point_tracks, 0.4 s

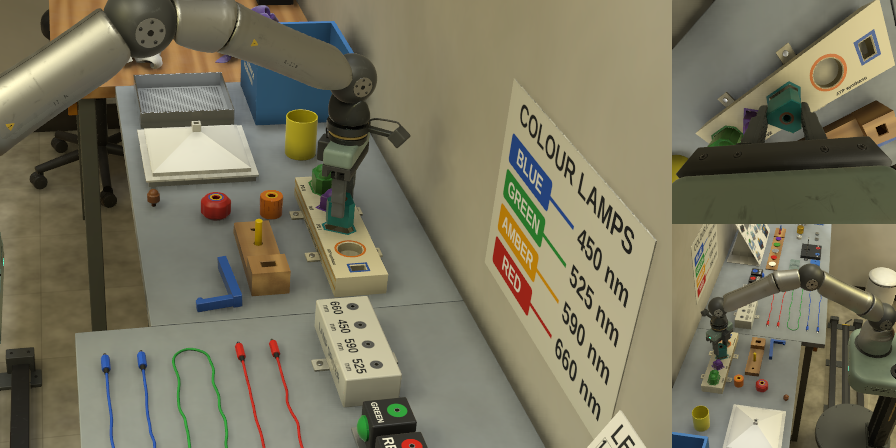R 11 -35 1851, -7 85 51, -29 48 -83, 41. Base. Camera 1002, 6 -85 -52
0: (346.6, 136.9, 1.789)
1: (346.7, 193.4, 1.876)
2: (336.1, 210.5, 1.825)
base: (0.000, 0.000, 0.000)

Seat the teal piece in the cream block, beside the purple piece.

0: (345.7, 142.2, 1.793)
1: (344.9, 199.7, 1.876)
2: (336.1, 214.1, 1.834)
